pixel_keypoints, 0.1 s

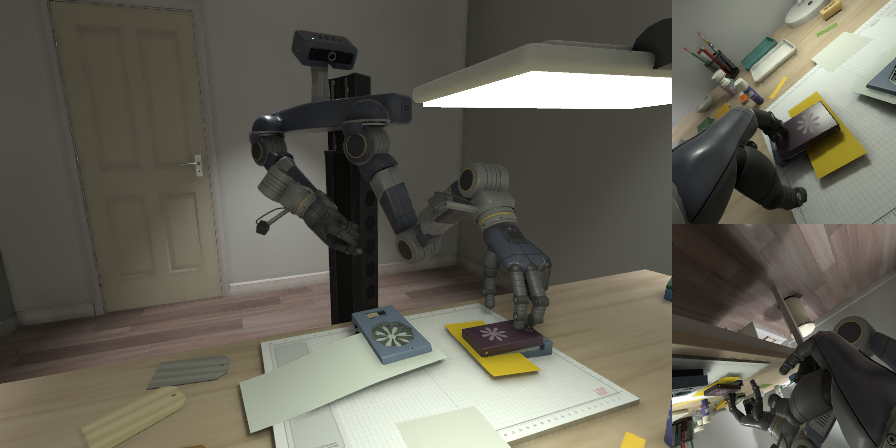R 35 43 711, 64 27 -72, 46 61 64, 16, tips 15 25 124, 15 69 126, 6 43 74, -10 40 66, -22 39 60. L 273 139 537, -1 99 12, -14 -12 98, 70, tips 15 -4 124, 24 -89 126, 7 -88 122, -10 -40 66, -22 -39 60. Camera 1024, -3 -98 -20

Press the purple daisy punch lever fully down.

R481505498513524500519536495t500499500i500500500m500500499l500500500 L674545501647631519684673516t500500500i500499500m499497506l500500500
